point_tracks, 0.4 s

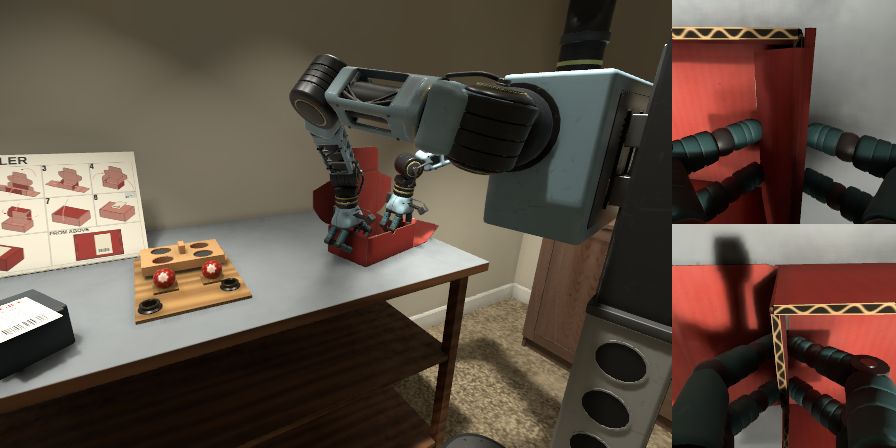R 182 33 1094, -12 91 40, -72 19 -66, 0, tips 19 -6 130, 19 8 127, -19 8 126, -19 -6 126. L 38 74 964, 7 92 39, -71 32 -62, 25, tips 19 20 108, 19 -21 114, -19 -21 114, -19 18 108. Base. Camera 385, 2 -95 -30
0: (400.9, 197.7, 1.046)
1: (395.2, 232.9, 1.101)
2: (391.3, 234.3, 1.088)
3: (0.019, -0.006, 0.130)
4: (0.019, 0.008, 0.127)
5: (-0.019, 0.008, 0.126)
6: (-0.019, -0.006, 0.126)
10: (346.4, 209.1, 0.917)
11: (343.2, 252.6, 0.950)
12: (354.3, 246.7, 0.978)
13: (0.019, 0.020, 0.108)
14: (0.019, -0.021, 0.114)
15: (-0.019, -0.021, 0.114)
16: (-0.019, 0.018, 0.108)
base: (0.000, 0.000, 0.000)

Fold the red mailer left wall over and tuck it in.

0: (400.7, 199.6, 1.049)
1: (395.3, 234.7, 1.103)
2: (391.4, 236.1, 1.089)
3: (0.019, 0.004, 0.126)
4: (0.019, -0.002, 0.122)
5: (-0.019, -0.003, 0.121)
6: (-0.019, 0.005, 0.121)
10: (344.5, 215.2, 0.918)
11: (343.5, 257.6, 0.956)
12: (352.9, 252.0, 0.979)
13: (0.019, 0.016, 0.106)
14: (0.019, -0.019, 0.108)
15: (-0.019, -0.019, 0.108)
16: (-0.019, 0.014, 0.105)
